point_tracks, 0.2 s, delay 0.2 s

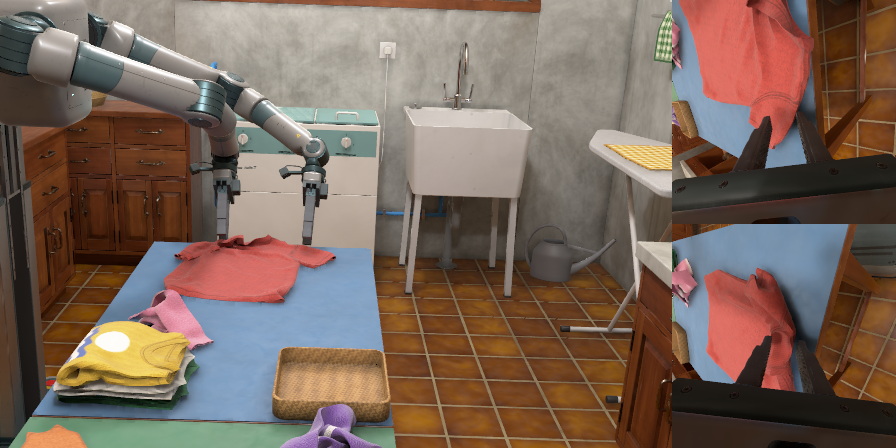R -307 28 2093, 3 92 -39, -3 39 92, 40. L -78 36 2095, -8 92 -38, -3 38 92, 40. Base. Camera 1476, 3 -95 -30
0: (222.9, 193.3, 2.139)
1: (220.4, 229.3, 2.065)
2: (222.8, 237.6, 2.121)
10: (310.1, 196.0, 2.141)
11: (306.2, 240.2, 2.123)
12: (306.0, 232.0, 2.067)
base: (0.000, 0.000, 0.000)

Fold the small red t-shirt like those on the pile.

0: (222.5, 176.3, 2.094)
1: (220.1, 216.9, 2.038)
2: (220.9, 221.9, 2.097)
10: (308.7, 182.2, 2.132)
11: (304.9, 226.8, 2.126)
12: (308.0, 220.8, 2.070)
